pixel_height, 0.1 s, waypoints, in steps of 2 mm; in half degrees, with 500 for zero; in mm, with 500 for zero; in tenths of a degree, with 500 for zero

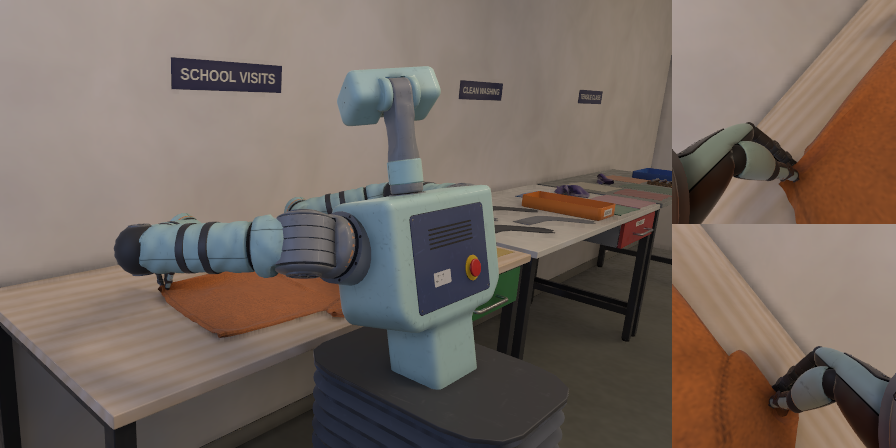R -198 510 1638, -16 98 11, -82 -19 54, 0, tips 11 31 106, 17 42 106, 4 44 106. L -399 504 1352, -10 99 10, 70 14 -70, 0, tips 12 -33 106, 18 -43 106, 4 -43 106. Base. Camera 1336, 1 24 97, 100 -5 0

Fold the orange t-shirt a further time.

R260255413t504523491i499486495m499493497 L165284414t503477492i499515494m500507496 B500500500
